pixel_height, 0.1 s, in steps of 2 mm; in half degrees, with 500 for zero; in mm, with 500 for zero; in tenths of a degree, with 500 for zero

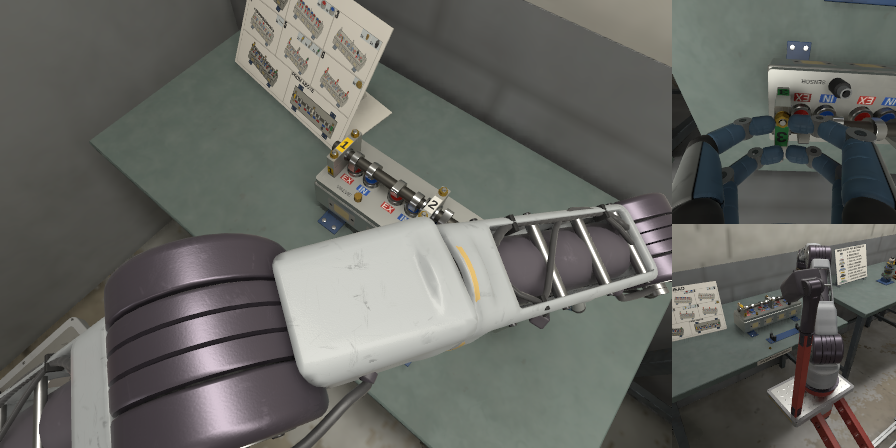R 305 579 176, 12 98 17, -81 0 58, 12, tips 18 -16 131, 18 12 131, -18 9 131, -18 -9 131. Base. Camera 1639, -1 91 42, 100 1 0

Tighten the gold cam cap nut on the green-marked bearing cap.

R534277529500500500499t500502500i500498499m500496499r500504499 B500500500
